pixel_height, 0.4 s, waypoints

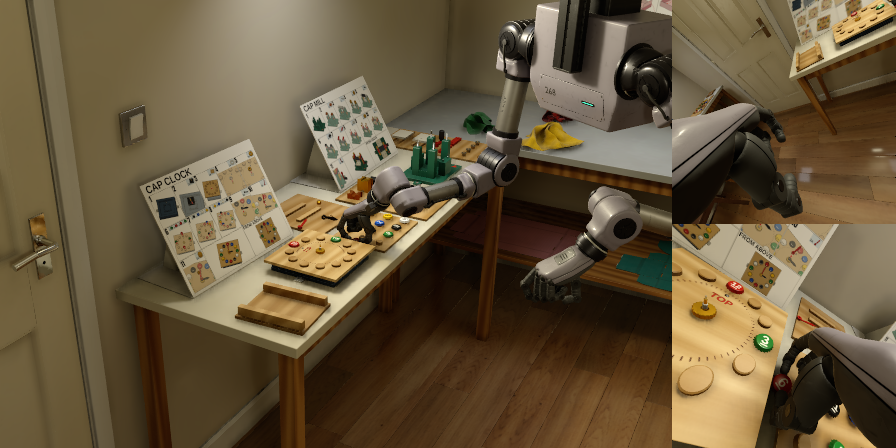R 57 1019 2060, -2 100 -4, -78 1 63, 13, tips 15 26 109, 22 63 110, 5 45 64, -12 42 57, -28 40 52. L 438 864 1464, 0 100 0, 100 0 1, 28, tips 16 -17 109, 24 -76 110, 5 -43 74, -11 -40 65, -27 -38 59. Base. Camera 1037, 0 42 91, 100 0 0

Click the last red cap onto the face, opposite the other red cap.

R345230067482455504487t501504498i500495498m500499501r500500500l500500500 L549304173500500500499t500499500i501500500m500500500r500500500l500500500 B500500500
